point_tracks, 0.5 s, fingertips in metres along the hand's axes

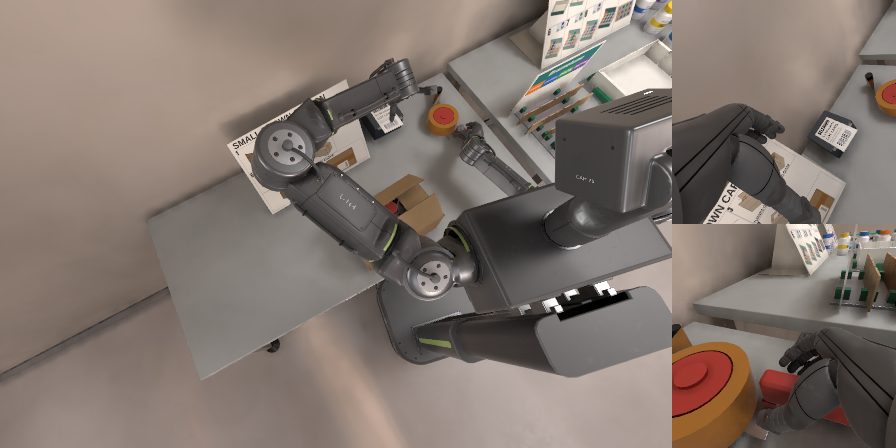R 462 -344 1167, -30 -32 90, 85 -51 10, 52, tips 13 7 104, 18 71 105, 4 72 105, -10 72 102, -23 69 92. L 137 -317 825, 7 32 95, 12 94 -32, 81, tips 13 11 103, 18 -87 105, 3 -89 105, -11 -90 102, -23 -88 86. Base. Camera 1061, -8 -32 -95
0: (484.4, 131.4, 1.059)
1: (452.7, 134.1, 1.163)
2: (468.6, 124.6, 1.170)
3 thumb: (0.013, 0.007, 0.104)
4 index: (0.018, 0.071, 0.105)
5 middle: (0.004, 0.072, 0.105)
6 ring: (-0.010, 0.072, 0.102)
7 little: (-0.023, 0.069, 0.092)
10: (392.0, 64.6, 0.712)
11: (390.9, 117.0, 0.809)
12: (384.4, 85.4, 0.841)
13 thumb: (0.013, 0.011, 0.103)
14 index: (0.018, -0.087, 0.105)
15 middle: (0.003, -0.089, 0.105)
16 ring: (-0.011, -0.090, 0.102)
17 little: (-0.023, -0.088, 0.086)
base: (0.000, 0.000, 0.000)

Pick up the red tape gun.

0: (484.4, 131.3, 1.059)
1: (454.6, 132.9, 1.164)
2: (466.9, 125.6, 1.169)
3 thumb: (0.013, 0.015, 0.104)
4 index: (0.018, 0.062, 0.105)
5 middle: (0.003, 0.063, 0.105)
6 ring: (-0.010, 0.063, 0.102)
7 little: (-0.023, 0.059, 0.092)
10: (392.1, 64.5, 0.712)
11: (391.0, 117.0, 0.809)
12: (384.4, 85.4, 0.841)
14 index: (0.018, -0.089, 0.105)
